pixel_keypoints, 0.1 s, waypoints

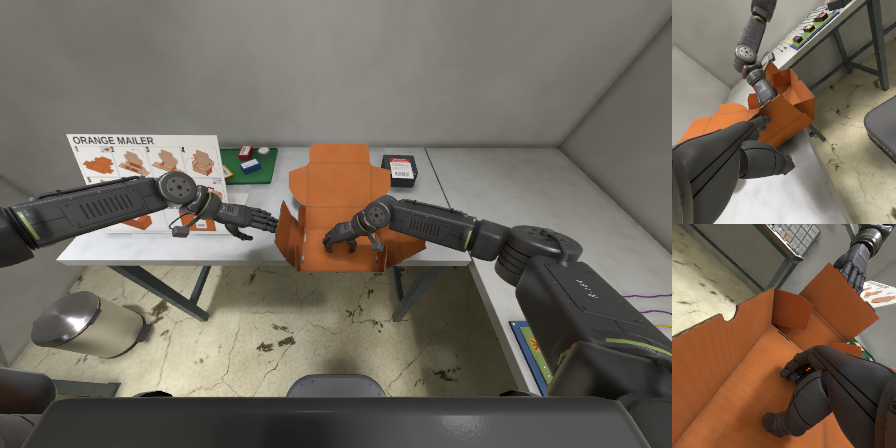R 16 80 683, 0 62 79, -100 -7 5, 50, tips 13 11 104, 17 71 105, 3 75 105, -10 76 102, -23 77 91. L -238 36 603, -1 62 78, -98 13 -12, 64, tips 18 -48 98, 23 -122 79, 4 -128 87, -15 -122 82, -33 -103 71. Base. Head 0 52. Camera 1450, 0 -62 -78

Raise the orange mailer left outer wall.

R506504510517541508492538509t500494500i500503500m500500500r500501500l500502499 L412464510409513512443508505t500500500i499501502m499498497r499499499l500499499 B500500500 E503498
